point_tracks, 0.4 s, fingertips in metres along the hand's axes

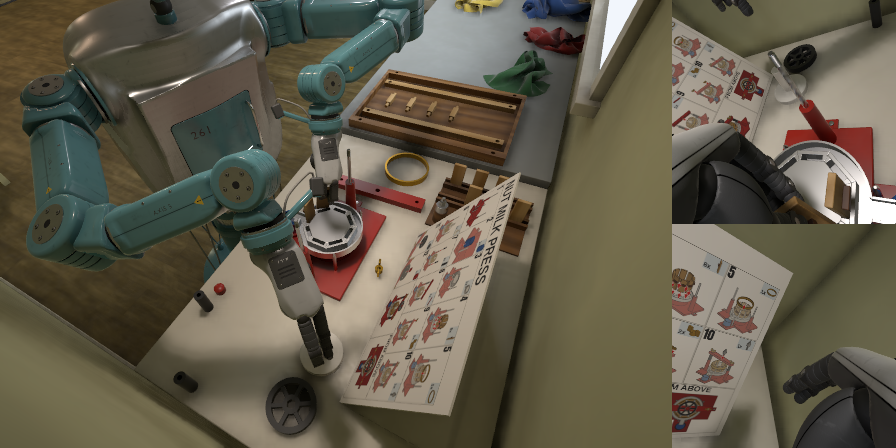R -39 137 514, 7 63 78, 38 70 -60, 96, tips 15 -12 123, 21 105 125, 4 106 125. L -29 -71 767, -8 48 88, -28 -86 44, 3, tips 14 -37 124, 21 -54 126, 4 -56 125. Base. Camera 1482, -6 -63 -78
0: (295.7, 274.4, 0.421)
1: (295.9, 284.7, 0.549)
2: (323.0, 353.5, 0.479)
3 thumb: (0.015, -0.012, 0.123)
4 index: (0.021, 0.105, 0.125)
5 middle: (0.004, 0.106, 0.125)
10: (325.0, 154.7, 0.661)
11: (320.5, 186.0, 0.772)
12: (323.3, 194.8, 0.761)
13 thumb: (0.014, -0.037, 0.124)
14 index: (0.021, -0.054, 0.126)
15 middle: (0.004, -0.056, 0.125)
base: (0.000, 0.000, 0.000)

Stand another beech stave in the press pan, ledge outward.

0: (296.0, 274.5, 0.421)
1: (296.2, 284.8, 0.549)
2: (323.2, 353.6, 0.480)
4 index: (0.021, 0.106, 0.124)
10: (325.3, 154.6, 0.663)
11: (320.8, 186.9, 0.772)
12: (323.5, 194.4, 0.763)
13 thumb: (0.016, -0.050, 0.120)
14 index: (0.020, -0.044, 0.122)
15 middle: (0.004, -0.052, 0.124)
